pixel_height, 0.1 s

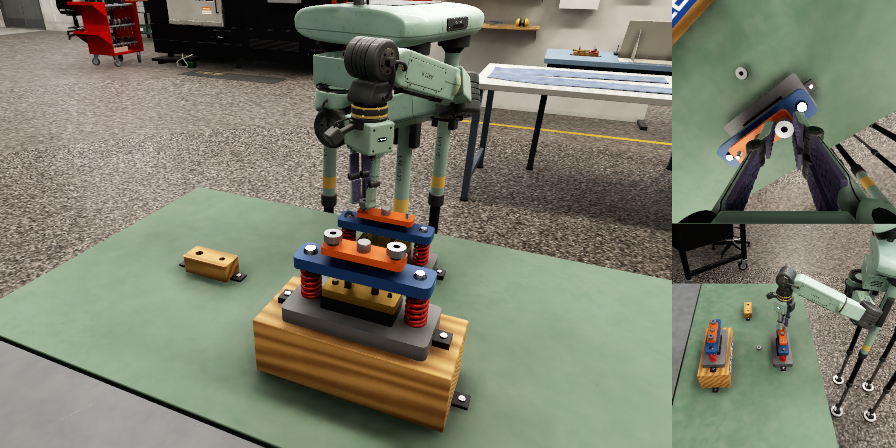R 60 366 829, 0 100 0, -49 0 87, 22. Base. Camera 505, 0 46 89, 100 -1 0

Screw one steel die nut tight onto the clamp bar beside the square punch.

R365195138500560500490 B500500500
